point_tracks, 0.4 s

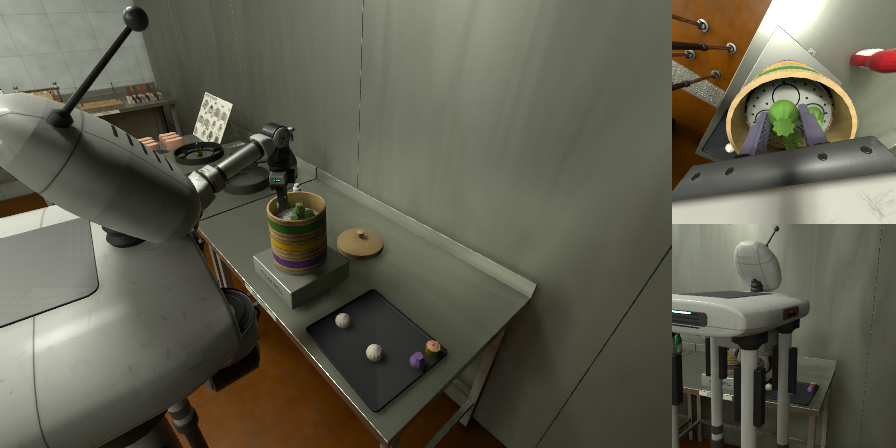R -171 -69 1115, 1 84 55, 2 -55 84, 40. Base. Camera 872, -1 -83 -56
0: (278.6, 167.7, 1.049)
1: (281.0, 206.5, 1.089)
2: (283.7, 197.3, 1.140)
base: (0.000, 0.000, 0.000)

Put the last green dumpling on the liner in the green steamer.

0: (280.0, 180.0, 1.075)
1: (282.2, 217.4, 1.116)
2: (284.7, 207.8, 1.166)
